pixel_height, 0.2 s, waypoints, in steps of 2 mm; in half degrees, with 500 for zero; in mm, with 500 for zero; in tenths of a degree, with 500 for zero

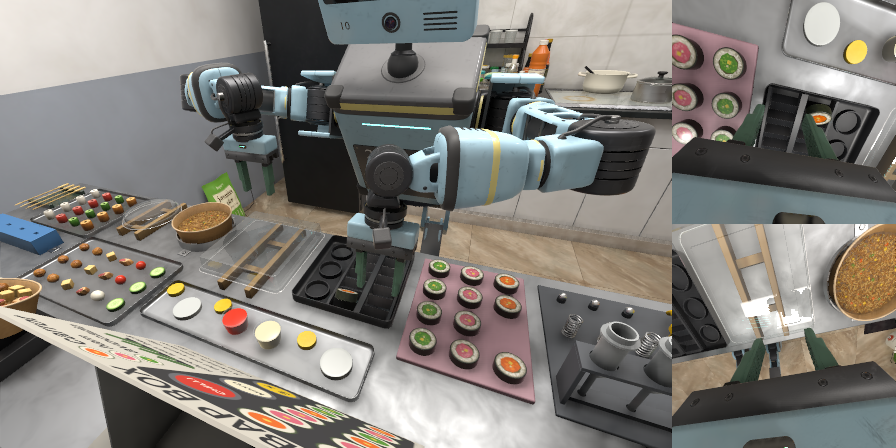R -198 320 670, 0 100 -1, -92 0 40, 56. L 57 400 418, -6 99 -15, -92 0 39, 54. Base. Camera 1273, -3 54 84, 100 5 0

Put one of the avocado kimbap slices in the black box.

R257186477 L395288434516500493500 B500500500
